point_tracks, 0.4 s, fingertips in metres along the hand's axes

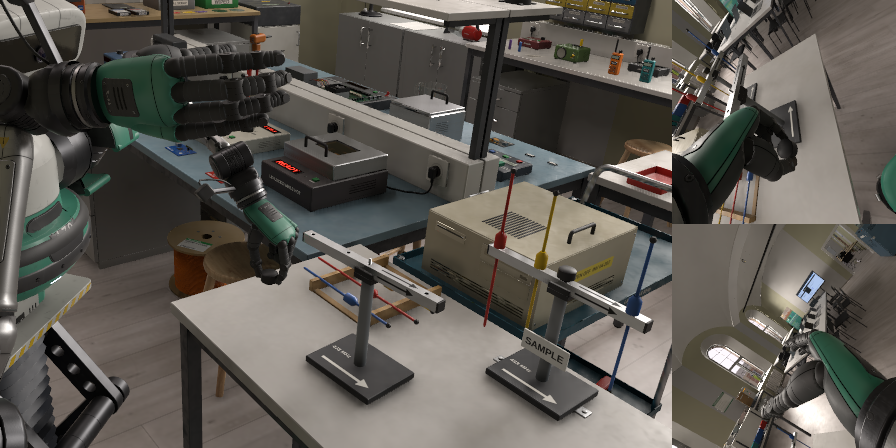R -83 -153 649, 87 -29 40, 48 31 -82, 96, tips 15 -12 123, 21 106 124, 4 106 125, -13 107 122, -28 104 102. L -122 94 1292, -8 90 42, -87 -27 41, 15, tips 16 -25 124, 16 -65 125, 6 -45 63, -10 -41 57, -22 -41 51. Base. Camera 822, 7 -90 -42
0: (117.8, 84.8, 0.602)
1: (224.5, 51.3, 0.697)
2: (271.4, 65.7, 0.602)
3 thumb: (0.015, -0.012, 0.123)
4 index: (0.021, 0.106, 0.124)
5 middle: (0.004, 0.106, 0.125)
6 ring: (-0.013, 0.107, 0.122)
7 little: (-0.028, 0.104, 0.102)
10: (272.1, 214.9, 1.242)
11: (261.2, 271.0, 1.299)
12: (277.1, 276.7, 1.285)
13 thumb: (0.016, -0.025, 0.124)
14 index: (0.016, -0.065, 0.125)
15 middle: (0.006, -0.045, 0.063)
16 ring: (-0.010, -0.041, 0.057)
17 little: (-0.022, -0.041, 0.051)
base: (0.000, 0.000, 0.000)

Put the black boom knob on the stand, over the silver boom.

0: (118.4, 84.9, 0.602)
1: (225.0, 51.4, 0.697)
2: (272.0, 65.8, 0.602)
10: (313.3, 188.0, 1.194)
11: (303.0, 249.4, 1.246)
12: (314.0, 251.5, 1.242)
13 thumb: (0.016, -0.039, 0.120)
14 index: (0.018, -0.052, 0.121)
15 middle: (0.006, -0.045, 0.062)
16 ring: (-0.010, -0.043, 0.056)
17 little: (-0.021, -0.041, 0.052)
